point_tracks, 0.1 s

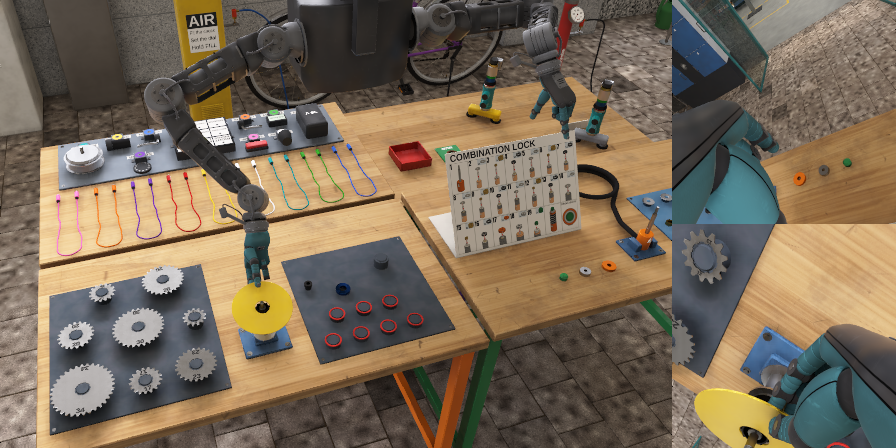R -196 151 1616, 22 74 -63, -12 67 74, 0, tips 15 40 124, 23 54 124, 6 53 125, -10 43 56. L 568 -263 1723, -1 77 64, -55 -54 64, 72, tips 15 12 123, 15 -106 124, 6 -44 74, -10 -40 66. Base. Camera 1303, 2 -76 -65
0: (249.7, 246.9, 1.692)
1: (256.5, 281.2, 1.608)
2: (256.3, 286.0, 1.623)
3: (0.015, 0.040, 0.124)
4: (0.023, 0.054, 0.124)
5: (0.006, 0.053, 0.125)
6: (-0.010, 0.043, 0.056)
10: (559.5, 83.3, 1.646)
11: (535.9, 116.6, 1.752)
12: (562.1, 132.0, 1.694)
13: (0.015, 0.012, 0.123)
14: (0.015, -0.106, 0.124)
15: (0.006, -0.044, 0.074)
16: (-0.010, -0.040, 0.066)
base: (0.000, 0.000, 0.000)

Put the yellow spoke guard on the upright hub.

0: (249.4, 247.0, 1.696)
1: (256.2, 281.2, 1.612)
2: (255.9, 286.2, 1.627)
3: (0.016, 0.051, 0.120)
4: (0.023, 0.050, 0.123)
5: (0.006, 0.050, 0.123)
10: (559.4, 83.3, 1.646)
11: (535.8, 116.6, 1.752)
12: (562.0, 132.0, 1.694)
15: (0.006, -0.043, 0.075)
